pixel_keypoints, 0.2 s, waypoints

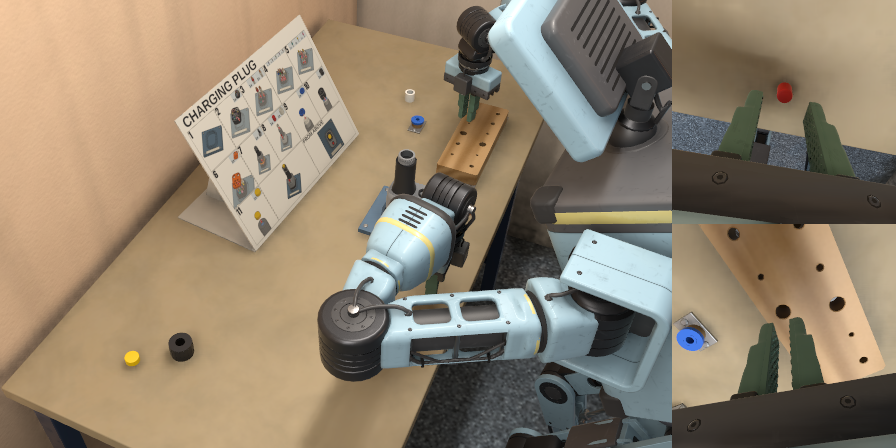R 286 -241 1645, 1 70 71, 74 47 -47, 11. L 179 107 1356, -1 70 71, 41 -65 64, 35. Base. Camera 1091, 0 -70 -71

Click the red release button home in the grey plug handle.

R636264500 L604528511
